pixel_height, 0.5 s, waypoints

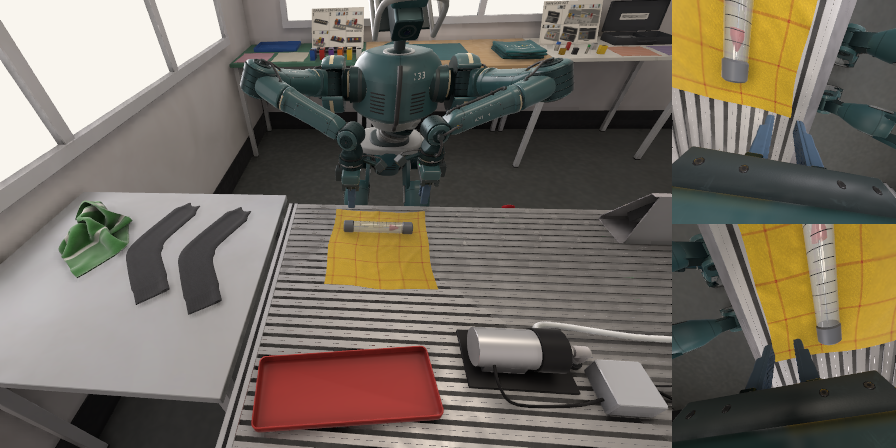R 28 584 766, 1 100 0, -10 0 -99, 28. L 241 572 760, 1 100 1, 9 -1 100, 28. Base. Camera 646, -2 66 75, 100 4 0

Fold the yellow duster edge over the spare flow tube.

R345206021501500500500 L411209020500500500500 B500500500
